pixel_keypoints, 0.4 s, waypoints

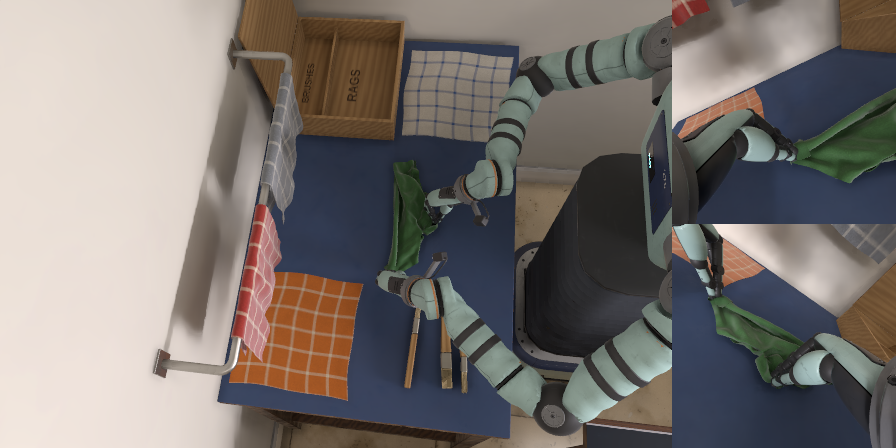R 231 -12 1433, 2 56 83, -94 -27 21, 0, tips 11 35 106, 17 41 105, 4 43 107. L 127 114 1392, 14 -5 99, 99 8 -14, 0, tips 12 -36 105, 18 -39 104, 8 -45 108. Base. Camera 1364, -9 -38 -92

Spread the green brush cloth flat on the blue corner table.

R607437492605486493596483493t504526490i500487494m500491496 L555585494564574494552573495t504475489i497513493m497512493 B500500500
